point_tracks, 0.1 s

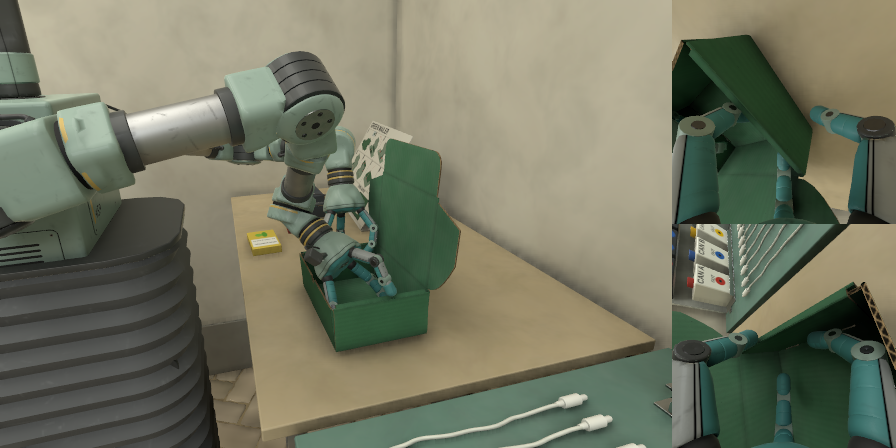R 73 135 722, 66 70 -29, -38 64 67, 63, tips 0 -41 143, 32 19 143, -36 20 143. L 28 62 936, 11 99 -4, -19 6 98, 66, tips 0 41 143, 36 -20 143, -35 -20 143. Base. Camera 441, -3 -94 -34
0: (331.4, 251.9, 0.756)
1: (389.0, 289.3, 0.694)
2: (367.1, 314.4, 0.750)
3: (0.000, -0.041, 0.143)
4: (0.032, 0.019, 0.143)
5: (-0.036, 0.020, 0.143)
10: (341.8, 197.4, 0.940)
11: (343.7, 251.1, 0.978)
12: (352.2, 251.4, 0.894)
13: (0.000, 0.041, 0.143)
14: (0.036, -0.020, 0.143)
15: (-0.035, -0.020, 0.143)
base: (0.000, 0.000, 0.000)

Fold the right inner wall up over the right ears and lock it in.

0: (330.5, 253.4, 0.754)
1: (389.9, 289.1, 0.693)
2: (366.5, 315.9, 0.750)
3: (0.000, -0.040, 0.143)
4: (0.039, 0.017, 0.144)
10: (341.9, 197.5, 0.942)
11: (343.8, 251.1, 0.979)
12: (351.9, 251.5, 0.896)
13: (0.000, 0.041, 0.144)
14: (0.037, -0.014, 0.142)
